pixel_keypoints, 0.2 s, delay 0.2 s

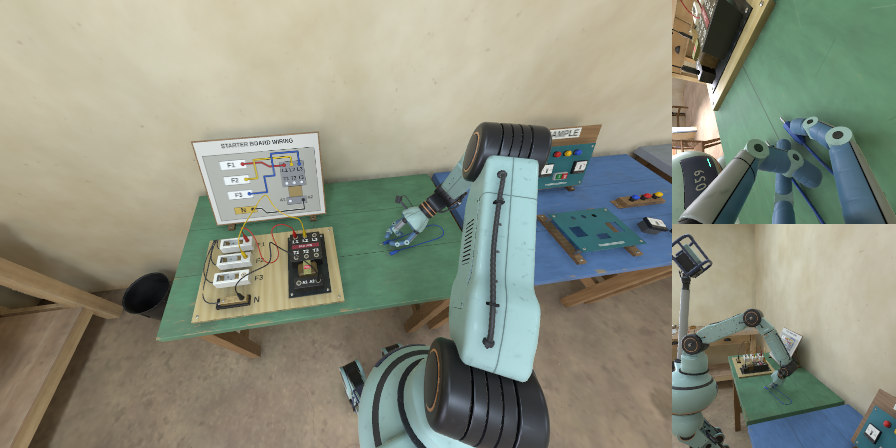R 197 52 822, -69 61 38, 63 25 74, 26, tips 0 28 102, 15 8 147, -15 8 147. Base. Head -20 53. Camera 718, 0 -60 -80

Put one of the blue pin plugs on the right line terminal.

R577491506547520501554524510t500500500i500500500m500500500 B500500500
